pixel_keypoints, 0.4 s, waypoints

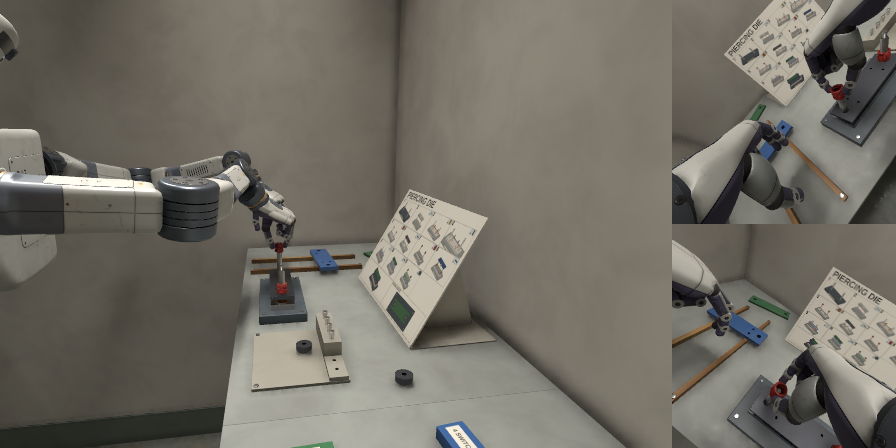R -152 53 1119, -6 91 41, 95 -8 32, 9, tips 15 29 124, 15 62 126, 7 45 63, -11 43 56, -22 42 51. L -200 10 1268, 0 98 22, -98 -4 18, 65, tips 15 -7 125, 24 -86 126, 7 -87 126, -10 -40 66, -22 -39 59. Base. Camera 1209, 0 -98 -22

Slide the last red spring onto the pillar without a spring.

R444491499440549507447549505t500509498i501491497r501499500l501499500 L433445500422502500446504501t500500500i500501499m500500500r500500500l500500499 B500500500
